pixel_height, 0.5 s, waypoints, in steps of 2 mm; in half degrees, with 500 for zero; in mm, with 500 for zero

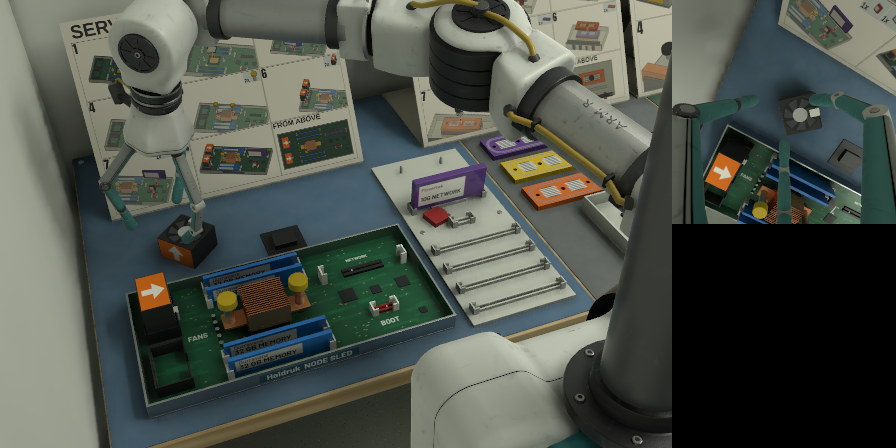R -254 658 759, -14 99 8, 94 11 33, 76, tips 0 -44 200, 38 22 200, -38 22 200. Camera 1575, -1 66 75, 100 2 0

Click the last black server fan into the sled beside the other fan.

R161229457503419481501t500500500i500500500m499500500
